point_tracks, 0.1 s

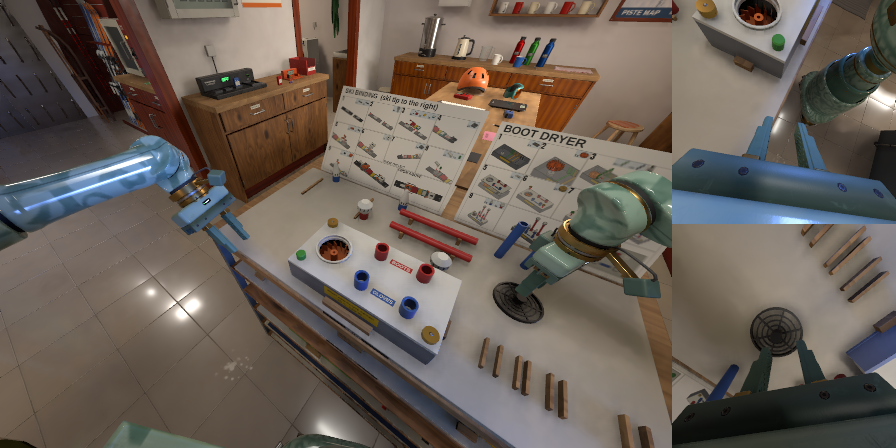R 394 124 451, 0 72 70, -91 28 -30, 35. L -224 39 510, 50 75 43, -38 64 -67, 32. Base. Camera 494, 0 -72 -70
0: (575.1, 245.8, 0.368)
1: (539.3, 279.4, 0.460)
2: (521.4, 289.5, 0.443)
10: (195.6, 198.2, 0.458)
11: (228.6, 248.2, 0.493)
12: (243.8, 232.5, 0.527)
base: (0.000, 0.000, 0.000)

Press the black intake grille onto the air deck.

0: (575.3, 246.2, 0.369)
1: (536.4, 277.4, 0.465)
2: (525.2, 292.2, 0.441)
10: (195.5, 198.2, 0.458)
11: (228.6, 248.2, 0.493)
12: (243.7, 232.4, 0.527)
